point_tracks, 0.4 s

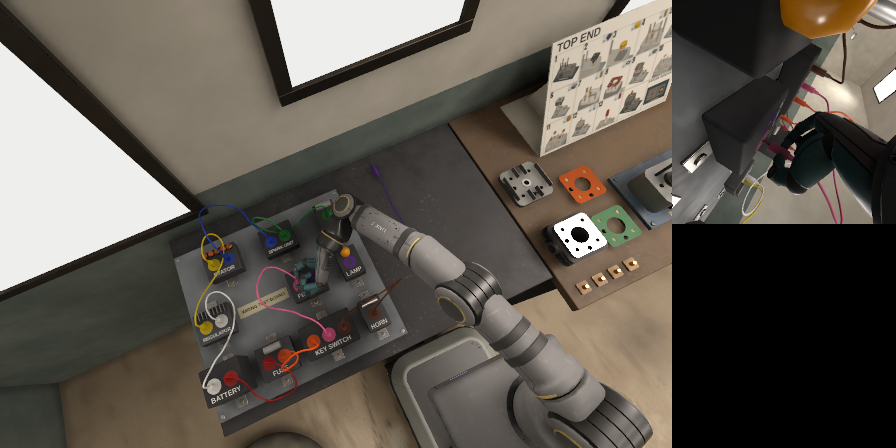R -98 139 840, -87 39 30, 27 89 -37, 2, tips 16 28 90, 16 48 92, 6 37 54. Base. Camera 901, -6 -36 -93
0: (338.0, 264.1, 0.805)
1: (292.1, 278.0, 0.844)
2: (294.3, 286.9, 0.836)
3: (0.016, 0.028, 0.090)
4: (0.016, 0.048, 0.092)
5: (0.006, 0.037, 0.054)
base: (0.000, 0.000, 0.000)

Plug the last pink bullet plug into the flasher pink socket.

0: (337.6, 263.3, 0.809)
1: (292.1, 277.5, 0.849)
2: (294.0, 285.6, 0.841)
3: (0.018, 0.039, 0.085)
4: (0.018, 0.037, 0.086)
